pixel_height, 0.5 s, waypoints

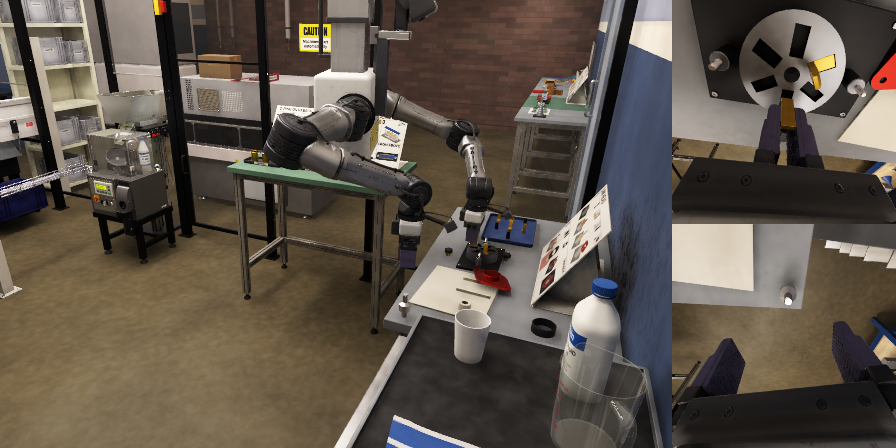R 193 559 1142, 0 100 0, -19 0 -98, 94. L 463 670 1498, -1 100 1, -42 1 -91, 11. Camera 746, 0 39 92, 100 -1 0

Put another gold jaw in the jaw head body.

R408253187500500500500 L472238071499500500489
